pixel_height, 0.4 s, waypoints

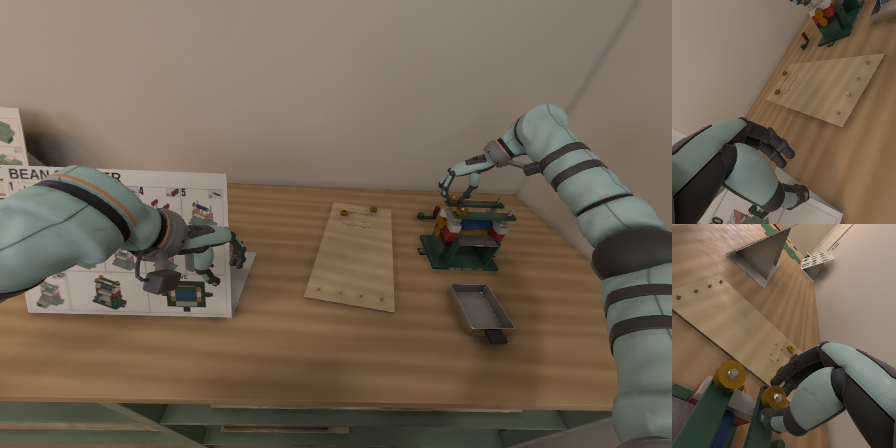R 312 299 492, 0 100 0, -95 0 30, 22, tips 12 19 105, 20 53 105, 5 52 105. L -174 313 249, 0 100 0, -44 0 -90, 30, tips 12 -18 105, 20 -61 105, 5 -61 105. Base. Camera 475, 3 63 78, 100 -4 0

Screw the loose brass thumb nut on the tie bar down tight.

R452196176500506500480t503525492i498488495m500490494 L225269162500500500499t500499500i500500500m500500500
